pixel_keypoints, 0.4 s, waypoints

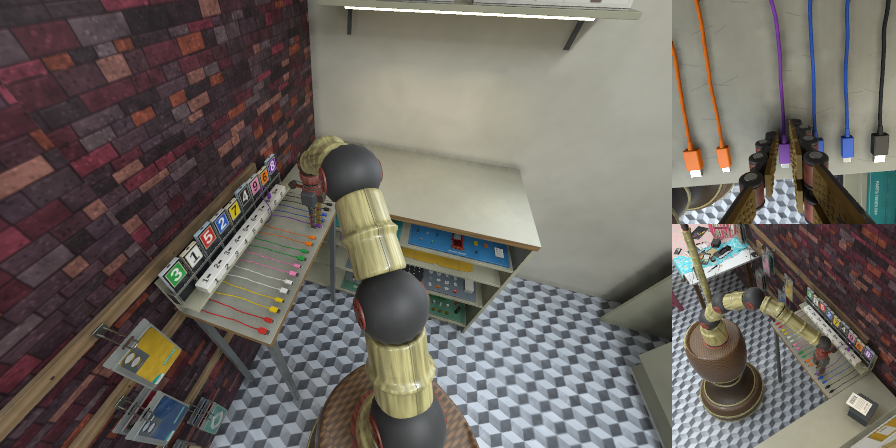R -86 -7 1048, 0 69 72, 35 -67 65, 12. Base. Camera 765, 0 -70 -72

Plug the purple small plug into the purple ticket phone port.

R476460495476496499479491492 B500500500
